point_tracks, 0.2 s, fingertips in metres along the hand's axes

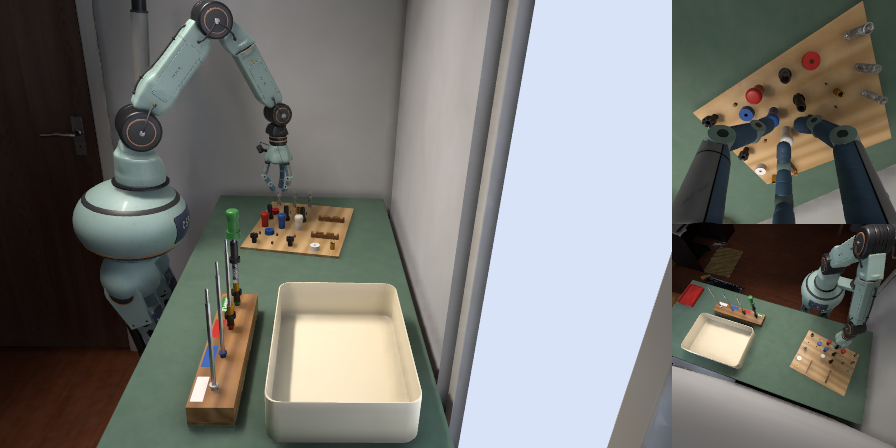R -196 -130 1807, -2 92 40, 93 -12 34, 27, tips 0 -21 147, 19 11 147, -19 11 147. Base. Camera 776, 3 -91 -41
0: (277.4, 151.3, 1.759)
1: (271.5, 185.8, 1.799)
2: (284.8, 184.5, 1.815)
3 thumb: (0.000, -0.021, 0.147)
4 index: (0.019, 0.011, 0.147)
5 middle: (-0.019, 0.011, 0.147)
base: (0.000, 0.000, 0.000)

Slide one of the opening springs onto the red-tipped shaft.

0: (282.9, 151.3, 1.812)
1: (277.1, 184.8, 1.854)
2: (290.0, 183.4, 1.870)
